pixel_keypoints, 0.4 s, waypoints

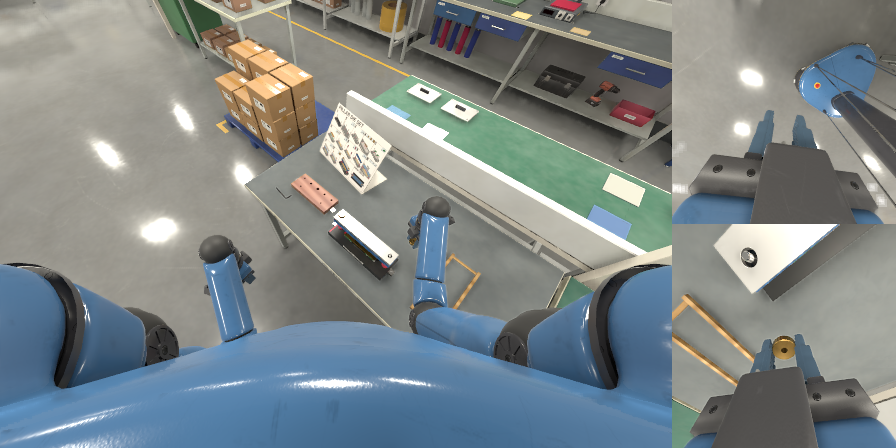R 301 66 864, 1 50 87, -35 -81 47, 31. L -303 177 763, 0 50 87, 80 52 -30, 30. Base. Head 0 60. Camera 928, 0 -50 -87

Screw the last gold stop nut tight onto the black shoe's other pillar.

R573509447566534464561531443 L397558500 B500500500
